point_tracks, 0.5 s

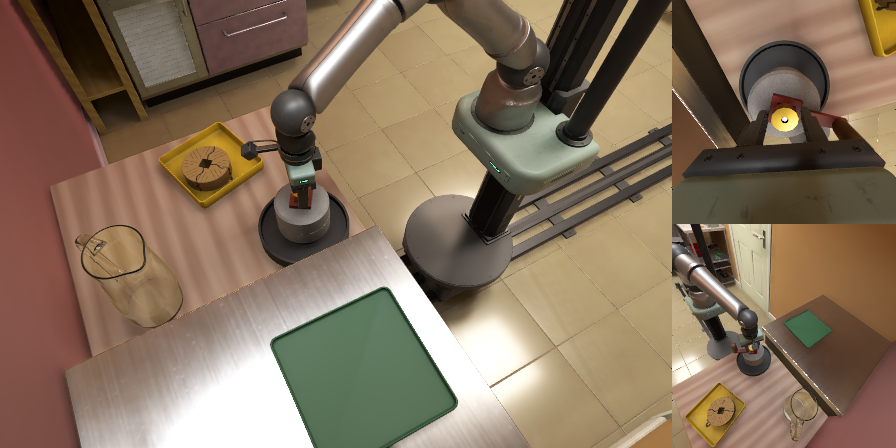R -75 -67 974, -1 54 84, -26 -82 52, 48. Base. Camera 944, 0 -54 -84
0: (295.9, 152.8, 0.873)
1: (302.7, 203.8, 0.956)
2: (295.7, 178.6, 0.991)
base: (0.000, 0.000, 0.000)

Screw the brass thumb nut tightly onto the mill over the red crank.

0: (295.9, 152.9, 0.873)
1: (297.0, 194.6, 0.969)
2: (301.1, 187.6, 0.979)
